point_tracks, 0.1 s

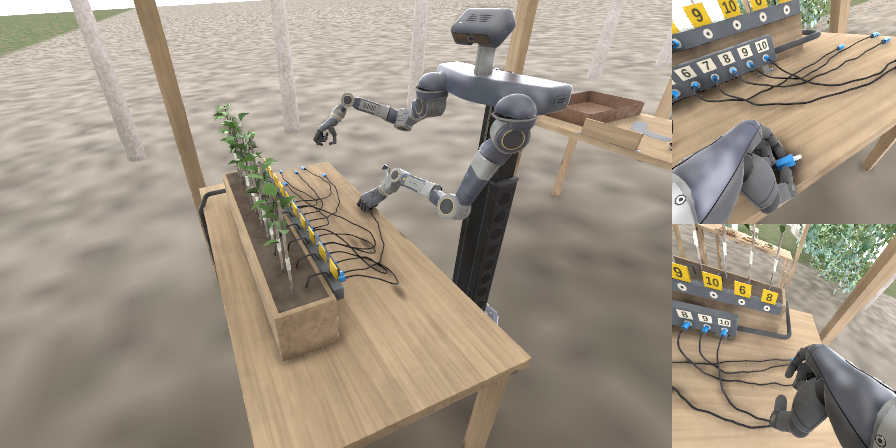R -48 -376 1743, 6 96 27, -100 7 -1, 16, tips 17 25 106, 17 69 107, 7 44 74, -10 40 66, -21 39 60. L 146 -74 1672, -5 56 82, 97 -16 17, 5, tips 18 -31 106, 18 -59 108, 6 -44 74, -10 -40 66, -22 -39 59. Base. Camera 854, -5 -84 -55
0: (323.4, 119.8, 1.710)
1: (328.8, 145.2, 1.743)
2: (321.4, 145.7, 1.742)
3: (0.017, 0.025, 0.106)
4: (0.017, 0.069, 0.107)
5: (0.007, 0.044, 0.074)
6: (-0.010, 0.040, 0.066)
7: (-0.021, 0.039, 0.060)
10: (369.6, 190.6, 1.573)
11: (368.9, 206.7, 1.674)
12: (363.7, 207.5, 1.669)
13: (0.018, -0.031, 0.106)
14: (0.018, -0.059, 0.108)
15: (0.006, -0.044, 0.074)
16: (-0.010, -0.040, 0.066)
17: (-0.022, -0.039, 0.059)
base: (0.000, 0.000, 0.000)

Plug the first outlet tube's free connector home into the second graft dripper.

0: (323.4, 119.7, 1.709)
1: (328.8, 145.2, 1.742)
2: (321.4, 145.6, 1.742)
4: (0.017, 0.069, 0.108)
10: (369.8, 187.8, 1.564)
11: (368.4, 204.0, 1.665)
12: (364.3, 204.8, 1.661)
13: (0.019, -0.041, 0.101)
14: (0.020, -0.050, 0.103)
15: (0.006, -0.044, 0.071)
16: (-0.010, -0.040, 0.063)
17: (-0.021, -0.039, 0.057)
